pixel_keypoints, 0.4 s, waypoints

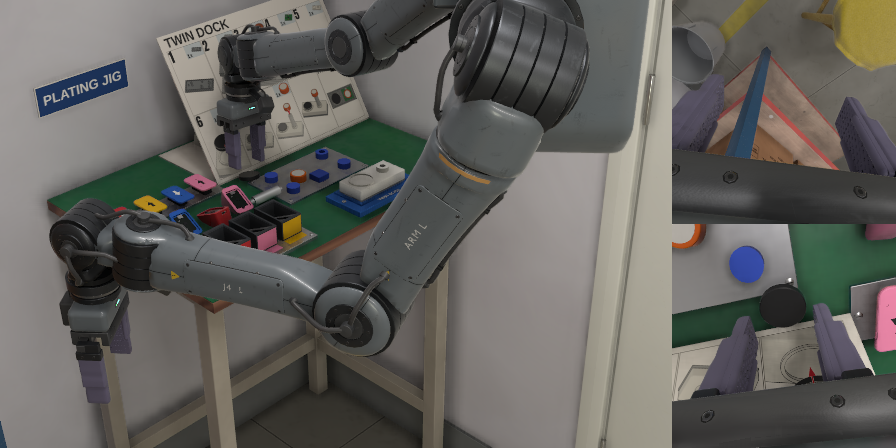R -173 -128 2044, 2 91 42, -72 31 -63, 48. L -300 191 1397, 3 86 51, -10 51 -86, 94. Base. Camera 1783, -3 -86 -51

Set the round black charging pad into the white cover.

R407330505416414499405420511 L262602500 B500500500
